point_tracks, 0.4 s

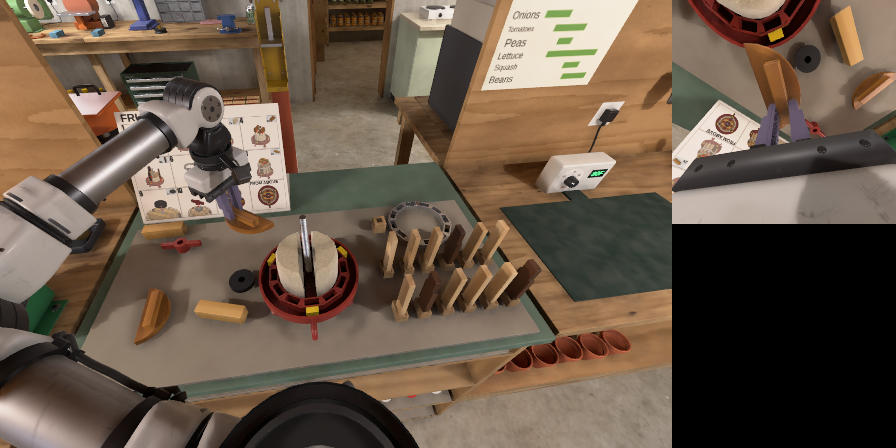R -216 -29 591, -1 68 73, -48 64 -60, 15. Base. Camera 1468, 0 -70 -72
0: (214.7, 160.6, 0.504)
1: (237.9, 204.0, 0.602)
2: (226.1, 214.1, 0.580)
base: (0.000, 0.000, 0.000)

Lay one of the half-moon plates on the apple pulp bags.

0: (232.3, 158.4, 0.468)
1: (255.1, 208.1, 0.560)
2: (241.4, 212.5, 0.551)
